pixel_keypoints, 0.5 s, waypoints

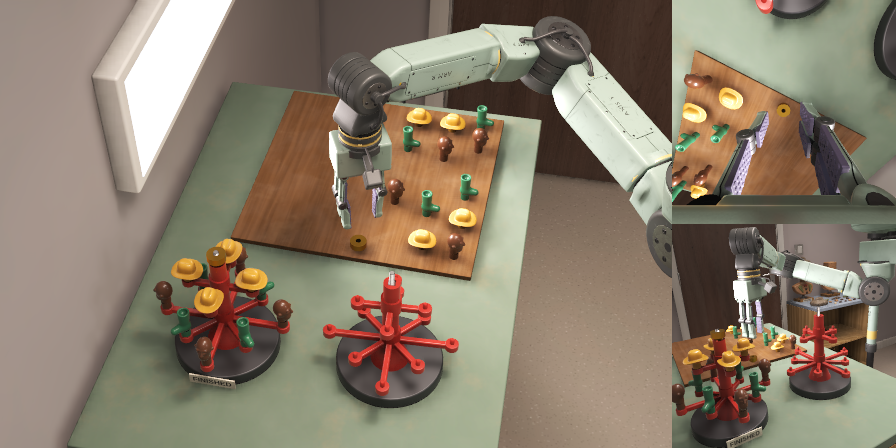R 39 -24 1710, 2 70 71, -97 18 -15, 40. Base. Camera 1320, -2 -70 -71

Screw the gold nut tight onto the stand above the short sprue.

R520407527538481527504497524 B500500500
